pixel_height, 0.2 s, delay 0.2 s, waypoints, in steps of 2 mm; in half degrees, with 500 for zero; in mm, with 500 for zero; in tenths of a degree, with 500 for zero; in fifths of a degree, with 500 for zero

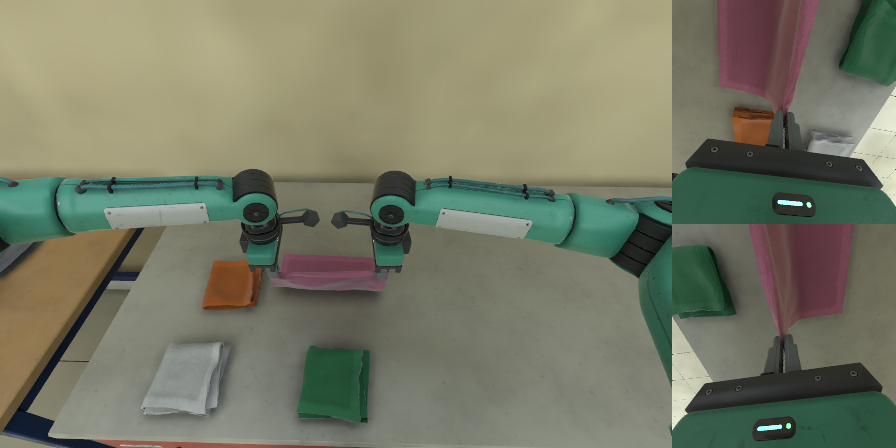R 97 535 375, 1 100 0, -1 0 100, 4. L -134 532 375, 0 100 0, 0 0 -100, 4. Base. Head 0 46. Camera 1482, 0 72 69, 100 0 0

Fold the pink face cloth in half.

R380292457499500501498 L273292457499499500499 B500500500
